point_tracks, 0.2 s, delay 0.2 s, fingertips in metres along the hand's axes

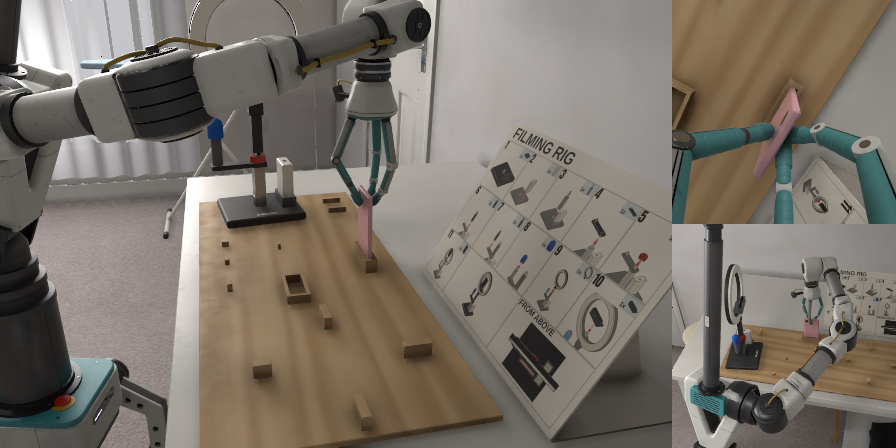R 57 -44 990, 0 92 39, 98 -8 20, 6, tips 0 -16 200, 5 3 201, -5 3 200. Base. Camera 476, 0 -92 -39
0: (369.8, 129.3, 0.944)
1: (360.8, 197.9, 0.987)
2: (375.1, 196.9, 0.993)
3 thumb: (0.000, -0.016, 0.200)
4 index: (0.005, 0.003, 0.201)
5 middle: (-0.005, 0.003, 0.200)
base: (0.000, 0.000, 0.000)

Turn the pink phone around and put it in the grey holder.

0: (370.3, 124.4, 0.941)
1: (359.6, 193.5, 0.984)
2: (377.2, 192.3, 0.990)
3 thumb: (0.000, -0.003, 0.195)
4 index: (-0.015, -0.009, 0.191)
5 middle: (0.014, -0.009, 0.190)
